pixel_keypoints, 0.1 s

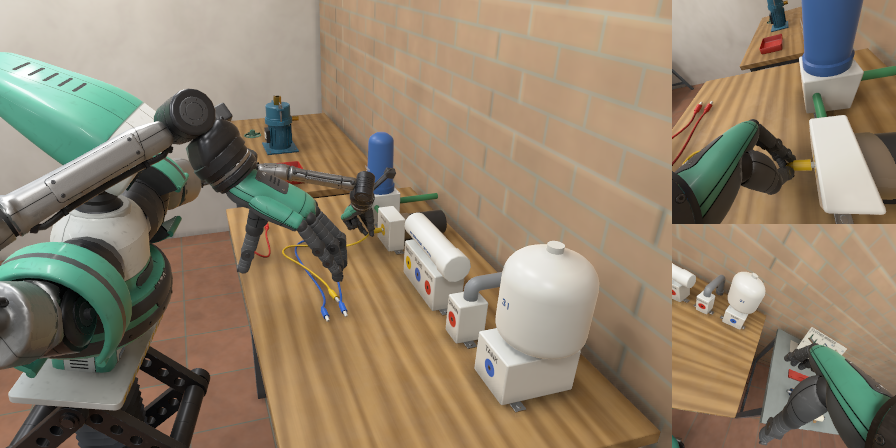R -58 51 693, 1 89 45, 100 -1 1, 96, tips 15 -12 123, 21 106 124, 4 106 125, -13 107 122, -28 104 102. L 96 20 1607, 36 78 51, 57 25 -78, 0, tips 14 -35 124, 25 -50 126, 6 -51 126, -10 -40 57, -21 -40 52. Base. Camera 793, -1 -89 -45

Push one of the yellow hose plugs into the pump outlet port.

R446427498406559499498557498 L523459501537508503535508499t508455473i491524487m498524484r500500500l500499499
